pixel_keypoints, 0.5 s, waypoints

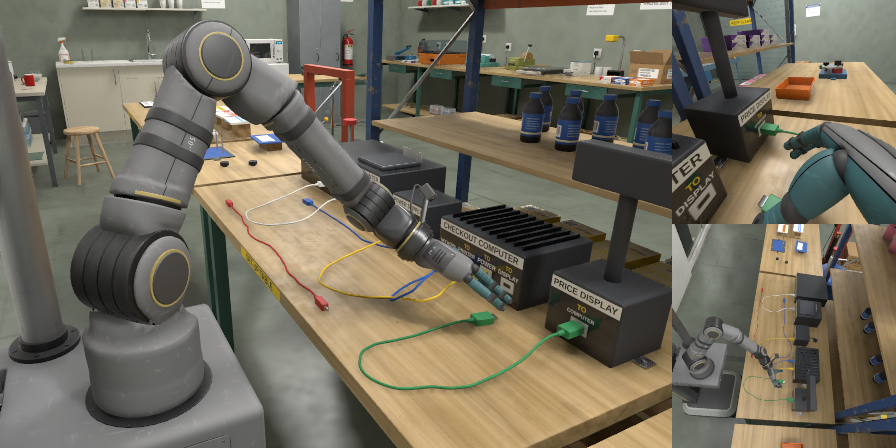R 227 97 820, 66 51 55, 42 35 -84, 81, tips 12 -10 103, 18 89 104, 3 87 106. Base. Camera 444, 0 -94 -35

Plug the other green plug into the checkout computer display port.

R605524507627576492659612509t500517501i500489501m500491500 B500500500
